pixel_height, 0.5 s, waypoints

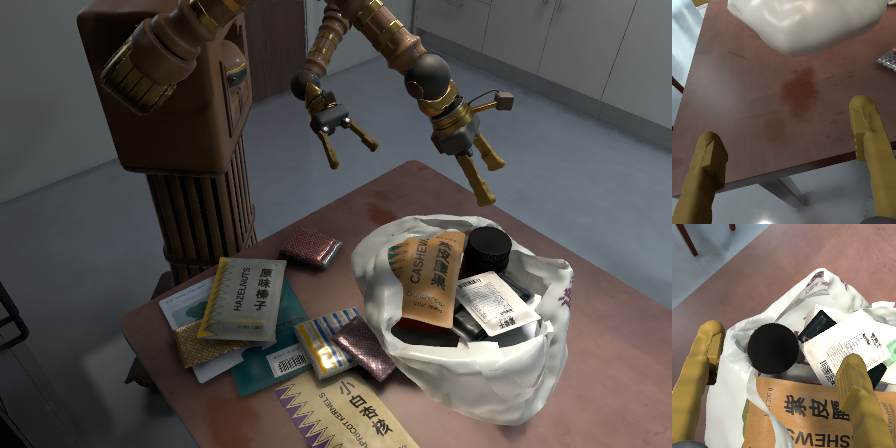R 262 551 726, 57 79 -22, -36 0 -93, 92. L 40 693 1013, 54 46 -71, -79 0 -61, 100. Camera 787, 0 67 74, 100 0 0

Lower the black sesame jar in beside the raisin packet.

done
